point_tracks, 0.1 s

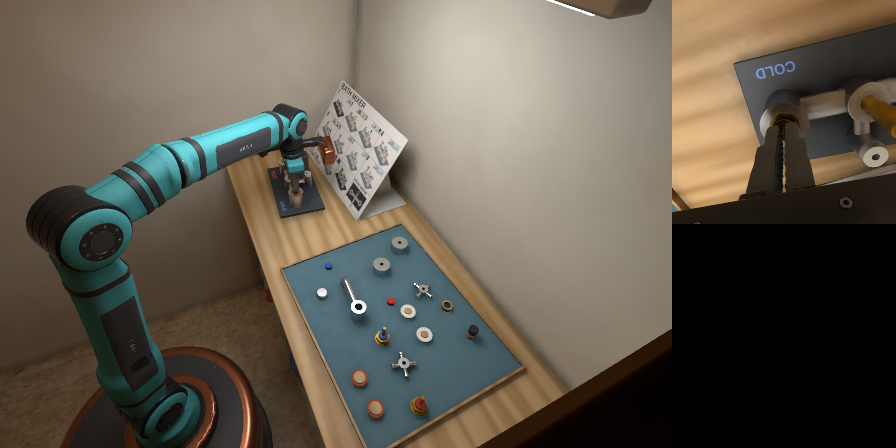R -129 -122 1125, -1 69 72, -29 -69 66, 5. Camera 825, 0 -69 -73
0: (291.0, 152.9, 1.038)
1: (295.0, 186.9, 1.117)
2: (293.3, 182.1, 1.133)

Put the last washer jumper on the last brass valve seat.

0: (291.4, 155.1, 1.044)
1: (295.3, 188.3, 1.124)
2: (293.9, 184.3, 1.138)
